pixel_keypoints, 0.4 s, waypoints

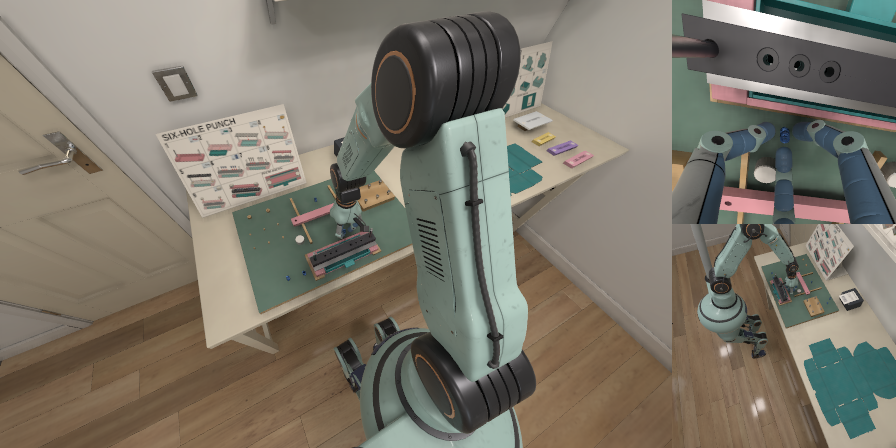R 29 18 771, 0 56 83, -99 8 -6, 22, tips 0 -19 147, 16 9 147, -17 9 147. Base. Head -26 56. Camera 1469, 0 -56 -83

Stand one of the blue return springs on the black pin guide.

R509475504513507504501508504t500500500i500500500m500500500 B500500500
